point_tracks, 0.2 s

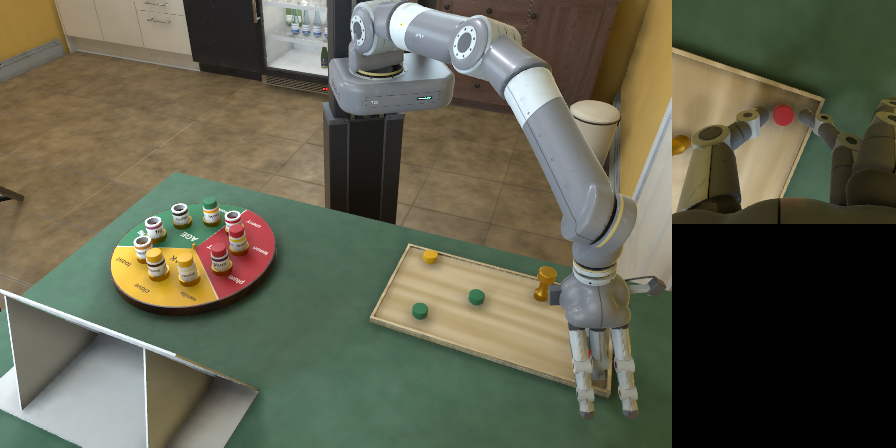R 430 220 921, 20 82 53, -15 56 -82, 40, tips 0 -33 176, 30 122 159, 0 31 178, -30 124 157. Base. Camera 769, -1 -80 -60
0: (591.4, 299.8, 0.858)
1: (584.1, 339.7, 0.945)
2: (592.4, 366.5, 0.896)
3: (0.000, -0.033, 0.176)
4: (0.030, 0.122, 0.159)
5: (0.000, 0.031, 0.178)
6: (-0.030, 0.124, 0.157)
base: (0.000, 0.000, 0.000)

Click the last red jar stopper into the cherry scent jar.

0: (591.1, 300.3, 0.858)
1: (585.3, 345.1, 0.937)
2: (590.5, 361.6, 0.906)
3: (0.000, -0.021, 0.176)
4: (0.030, 0.124, 0.157)
5: (0.000, 0.019, 0.178)
6: (-0.030, 0.125, 0.157)
